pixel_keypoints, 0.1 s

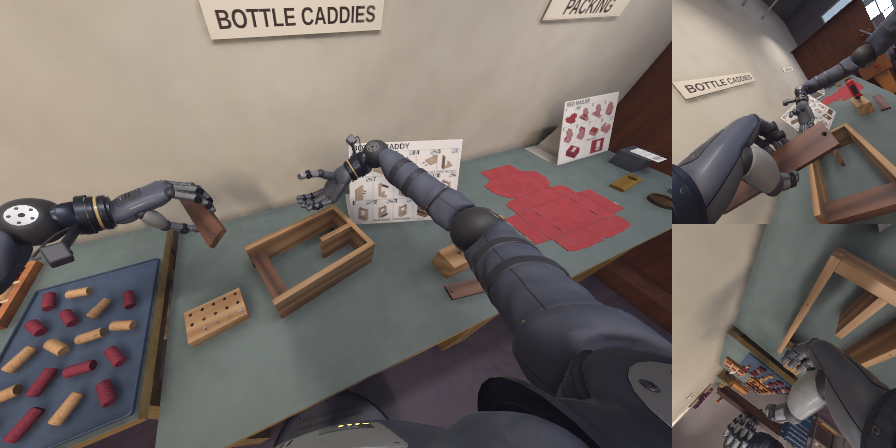R -95 -100 628, -93 17 -32, -15 63 76, 67, tips 15 6 124, 21 88 126, 4 88 125, -13 89 121, -28 89 109. L -292 -14 484, 51 33 80, -61 79 6, 40, tips 15 -19 124, 21 -74 125, 4 -74 126, -12 -74 122, -28 -69 109. Base. Head -12 47. Camera 652, 0 -68 -73

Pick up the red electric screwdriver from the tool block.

R515427481474422494477459511t500500500i500500500m500500500r500500500l500501500 L279451460342508465356482481t500481496i499511498m499507498r500503499l500500500 B500500500
